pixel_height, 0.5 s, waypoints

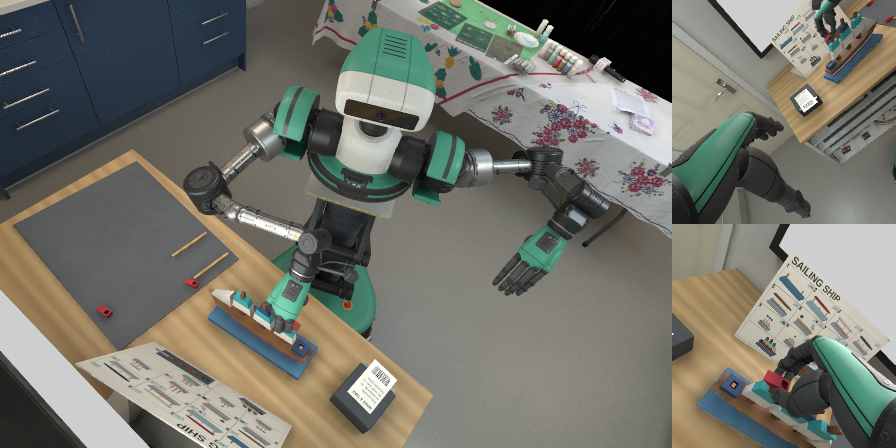R 56 938 367, 1 100 -3, -45 -2 -89, 12, tips 15 33 124, 23 61 125, 6 60 125, -10 42 56, -22 41 51. L 557 783 471, 0 100 0, 70 -1 72, 96, tips 15 12 123, 21 -106 124, 4 -106 125, -13 -107 122, -28 -104 102. Base. Camera 1146, 14 81 57, 98 -17 0

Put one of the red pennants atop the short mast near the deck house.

R289321201500500500488t500513496i499493498m500493497r499501500l500500500 L510268364 B500500500
